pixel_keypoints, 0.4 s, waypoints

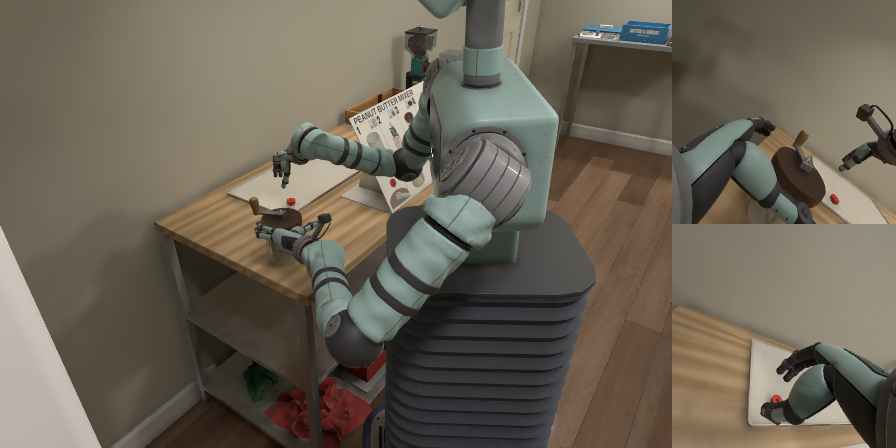R -152 -125 1415, -23 78 58, -36 -63 69, 39, tips 13 13 104, 20 66 106, 5 65 105. L -114 -3 1221, 3 -41 91, 100 -2 -4, 81, tips 13 30 91, 17 -108 92, 4 -109 92. Base. Camera 779, -4 -85 -53

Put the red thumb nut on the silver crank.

R448382573449446562452429570t500500500i500500500m500500500 L444531499472497500431499500t500501500i500500500m500500500 B500500500
